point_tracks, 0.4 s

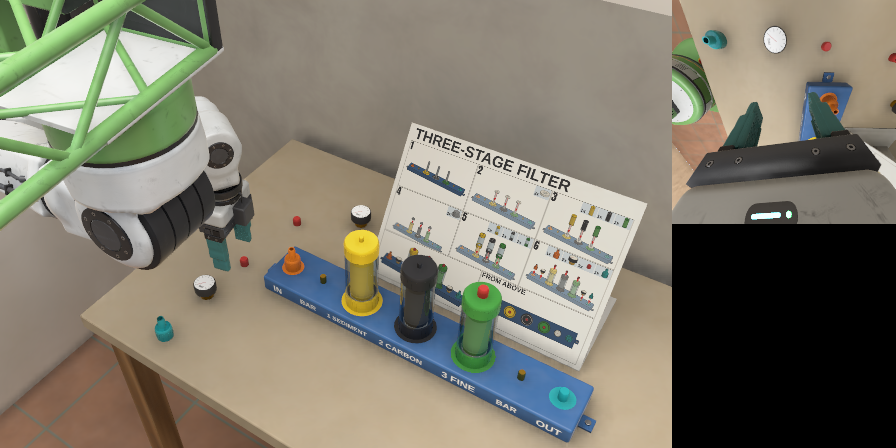R -179 42 1227, 4 74 67, 38 -63 67, 66. Base. Camera 1002, -3 -74 -68
0: (221.6, 194.3, 1.146)
1: (219.4, 264.1, 1.198)
2: (243.2, 231.5, 1.255)
base: (0.000, 0.000, 0.000)

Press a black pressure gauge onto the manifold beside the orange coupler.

0: (190.2, 210.9, 1.204)
1: (185.3, 275.2, 1.260)
2: (216.7, 246.3, 1.312)
